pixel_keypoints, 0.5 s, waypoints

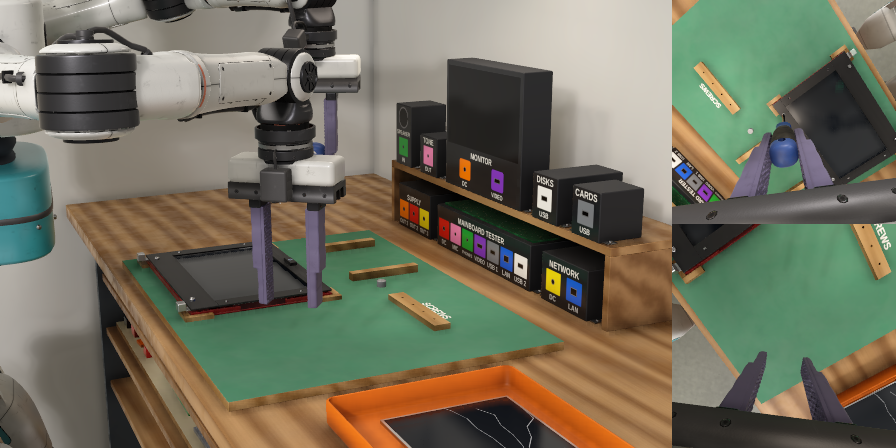R -54 83 1226, 2 97 25, 95 6 -30, 50. L -30 -71 1462, 2 97 25, -99 -1 11, 31. Base. Camera 489, -2 -97 -25

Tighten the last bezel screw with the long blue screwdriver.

R450455500426598500481605500 L479302499479427504483431495 B500500500
